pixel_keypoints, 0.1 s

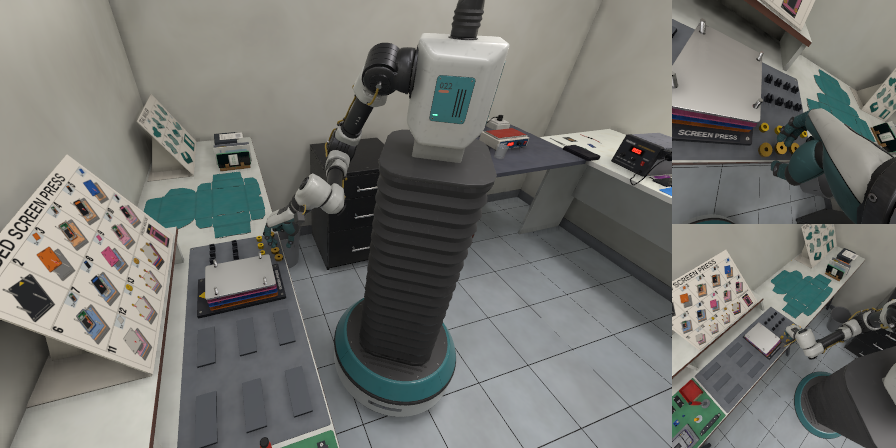R -171 60 984, -3 80 60, -99 -10 10, 30, tips 15 24 124, 23 69 125, 6 70 125, -10 41 66, -22 39 60. Base. Camera 702, 3 -80 -60

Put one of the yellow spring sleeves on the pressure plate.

R441480500454529500436526500t500499500i500500500m500501500r500500500l500500500 B471475513
